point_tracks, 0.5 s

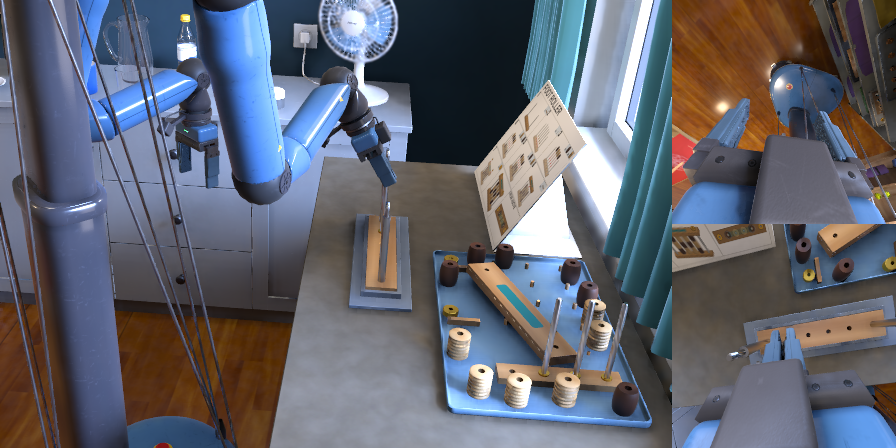R 109 -96 1625, 46 80 39, -7 47 -88, 9. L -305 -111 1725, -4 88 47, 68 37 -64, 94. Base. Camera 832, 4 -88 -47
0: (361.3, 128.7, 1.578)
1: (387.2, 174.3, 1.638)
2: (387.1, 180.0, 1.612)
10: (195.0, 121.9, 1.669)
11: (212.3, 181.6, 1.689)
12: (183.1, 164.8, 1.762)
base: (0.000, 0.000, 0.000)

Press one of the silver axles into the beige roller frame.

0: (361.1, 136.0, 1.585)
1: (386.8, 182.0, 1.641)
2: (386.7, 186.1, 1.624)
10: (195.0, 122.0, 1.669)
11: (212.2, 181.6, 1.689)
12: (183.1, 164.8, 1.762)
